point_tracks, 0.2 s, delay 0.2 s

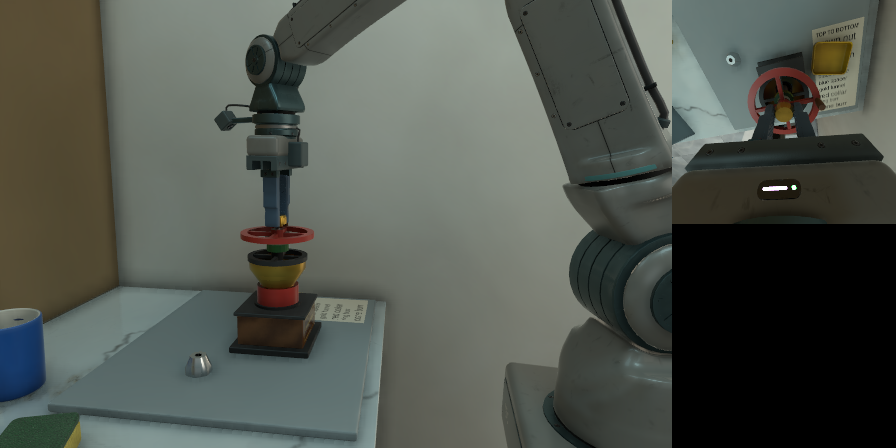R -90 -11 689, -1 99 17, 26 -16 95, 27. Camera 316, 1 -99 -17
0: (275.6, 135.8, 0.669)
1: (270.1, 218.2, 0.667)
2: (281.8, 213.8, 0.712)

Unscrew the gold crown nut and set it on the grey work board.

0: (275.7, 135.8, 0.669)
1: (279.9, 216.8, 0.682)
2: (272.6, 215.1, 0.697)
